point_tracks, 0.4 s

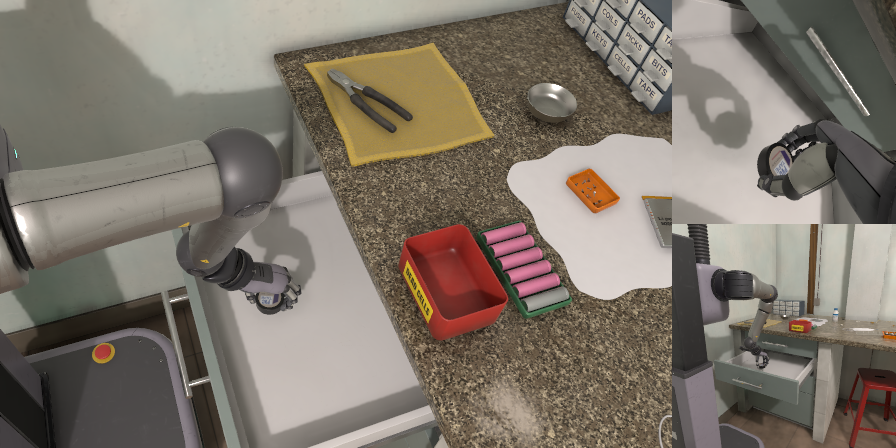R -113 124 1049, -7 59 81, 98 -10 16, 41, tips 13 12 105, 18 65 105, 3 67 105, -11 60 102. Camera 1524, 7 -59 -81
0: (267.4, 257.3, 0.952)
1: (250.8, 297.8, 1.044)
2: (286.8, 293.5, 1.053)
3: (0.013, 0.012, 0.105)
4: (0.018, 0.065, 0.105)
5: (0.003, 0.067, 0.105)
6: (-0.011, 0.060, 0.102)

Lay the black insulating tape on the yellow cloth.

0: (271.0, 203.5, 0.893)
1: (258.8, 250.7, 0.986)
2: (287.4, 249.2, 0.991)
3: (0.014, 0.042, 0.097)
4: (0.017, 0.049, 0.102)
5: (0.004, 0.055, 0.103)
6: (-0.010, 0.057, 0.102)
